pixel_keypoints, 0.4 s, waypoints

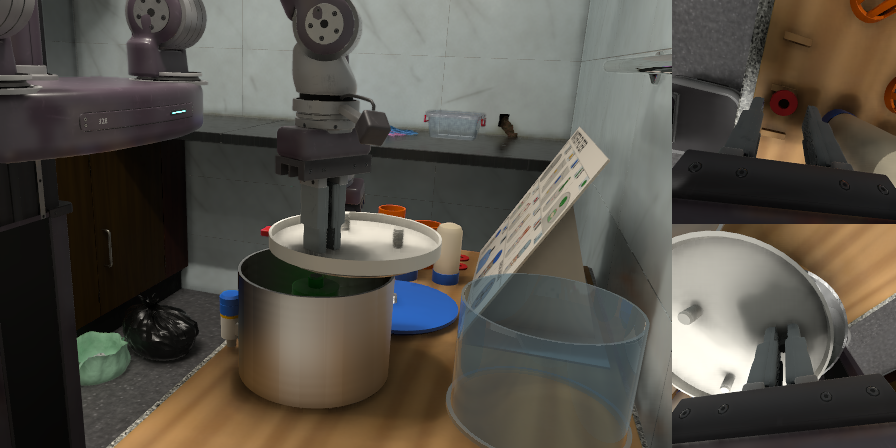R -15 16 648, -4 96 26, -74 15 -65, 11. L 4 31 1079, 5 85 52, 97 8 -21, 43. Base. Camera 375, 4 -96 -27

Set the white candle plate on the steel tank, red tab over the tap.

R461365491466526487452531497 L498438500 B500500500
